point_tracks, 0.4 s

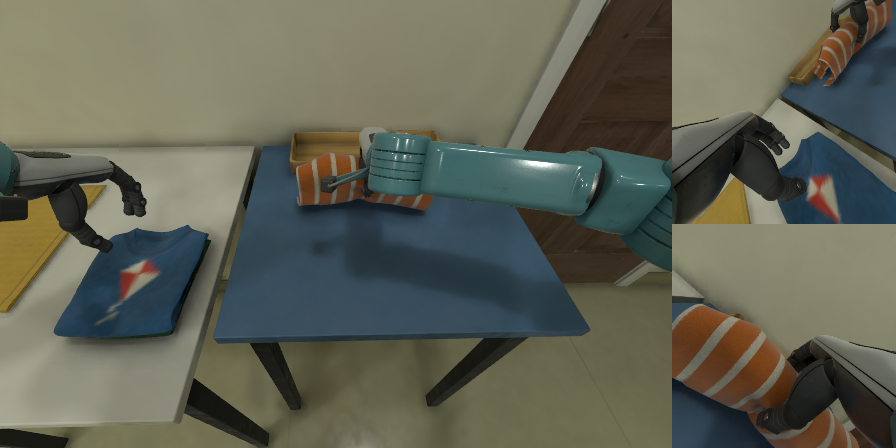R 61 -101 559, 0 35 94, 1 -94 35, 49, tips 16 4 124, 21 68 126, 4 69 126. L -296 1 394, 0 67 74, -16 73 -67, 49, tips 15 -15 124, 21 -79 125, 4 -79 125. Base. Head 1 48. Camera 422, 0 -67 -74
0: (374.0, 130.8, 0.447)
1: (366.8, 186.8, 0.547)
2: (365.9, 155.5, 0.571)
3: (0.016, 0.004, 0.124)
4: (0.021, 0.068, 0.126)
5: (0.004, 0.069, 0.126)
10: (55.4, 147.7, 0.305)
11: (100.7, 243.4, 0.371)
12: (134.1, 206.2, 0.417)
13: (0.015, -0.015, 0.124)
14: (0.021, -0.079, 0.125)
15: (0.004, -0.079, 0.125)
base: (0.000, 0.000, 0.000)
head: (0.018, 0.839)

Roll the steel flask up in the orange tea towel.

0: (373.8, 167.3, 0.441)
1: (366.5, 214.8, 0.542)
2: (365.8, 189.2, 0.563)
3: (0.017, 0.037, 0.120)
4: (0.020, 0.045, 0.118)
5: (0.005, 0.056, 0.121)
10: (56.0, 148.0, 0.305)
11: (100.9, 243.7, 0.371)
12: (134.4, 206.4, 0.417)
13: (0.016, -0.014, 0.124)
